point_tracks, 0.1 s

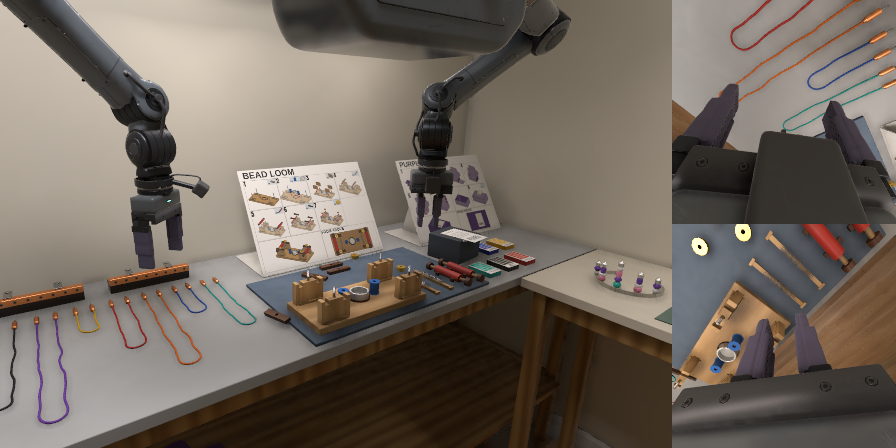R 222 -7 1031, -2 96 28, 100 4 -7, 26. L -347 57 846, -2 96 28, 16 -28 95, 94. Base. Camera 457, 2 -96 -28
0: (430.8, 171.1, 0.997)
1: (417.1, 219.8, 1.032)
2: (436.1, 220.6, 1.029)
10: (154.9, 192.9, 0.813)
11: (175.6, 242.7, 0.900)
12: (144.3, 262.2, 0.792)
base: (0.000, 0.000, 0.000)

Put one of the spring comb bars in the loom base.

0: (432.5, 179.0, 1.017)
1: (419.3, 227.0, 1.048)
2: (437.3, 226.9, 1.052)
10: (154.9, 192.9, 0.813)
11: (175.6, 242.7, 0.900)
12: (144.2, 262.2, 0.792)
